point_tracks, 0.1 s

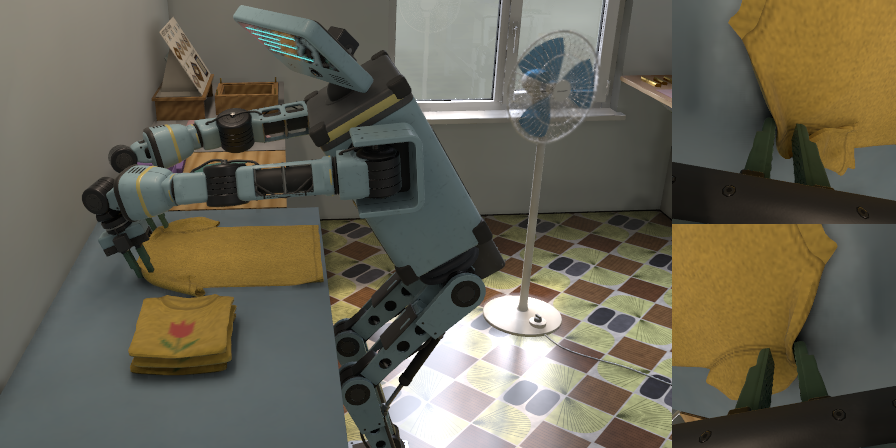R -485 4 2053, 37 84 39, -93 37 9, 22. L -462 111 1805, 37 85 37, 93 -36 -10, 18. Base. Camera 853, 0 -92 -40
0: (137.6, 186.9, 2.006)
1: (165.4, 221.6, 2.051)
2: (151.4, 227.3, 2.055)
10: (119.6, 227.0, 1.760)
11: (150.7, 266.3, 1.803)
12: (136.3, 272.0, 1.807)
base: (0.000, 0.000, 0.000)

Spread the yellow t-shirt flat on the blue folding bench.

0: (137.5, 187.0, 2.007)
1: (165.3, 221.7, 2.052)
2: (151.4, 227.4, 2.056)
10: (119.5, 227.1, 1.760)
11: (151.4, 266.1, 1.803)
12: (135.6, 272.3, 1.807)
